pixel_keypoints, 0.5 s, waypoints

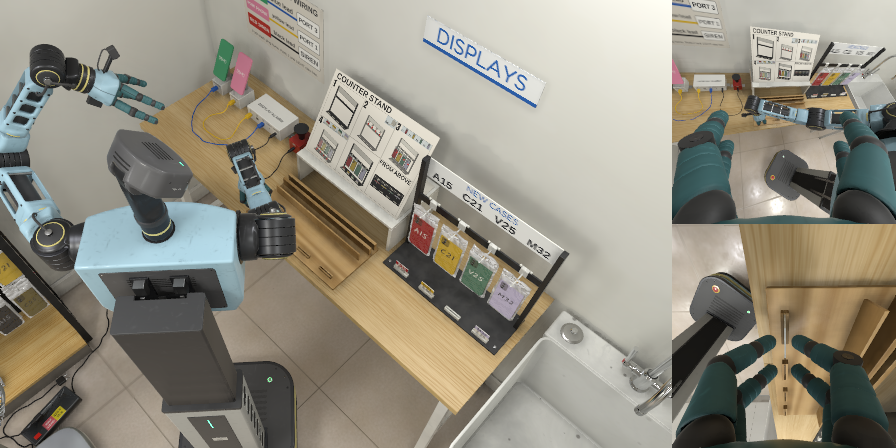R -258 -68 1861, 17 69 70, 71 -58 40, 15, tips 19 -16 131, 19 16 131, -19 16 131, -19 -15 131. L -444 -288 1306, 69 17 70, 53 55 -65, 112, tips 19 66 131, 19 -66 131, -19 -66 131, -19 66 131. Base. Camera 1587, 1 -56 -83

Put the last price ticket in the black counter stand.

R415438516419483514429472516t500499500i500500500m500501500r500500500 L261289500 B500500500
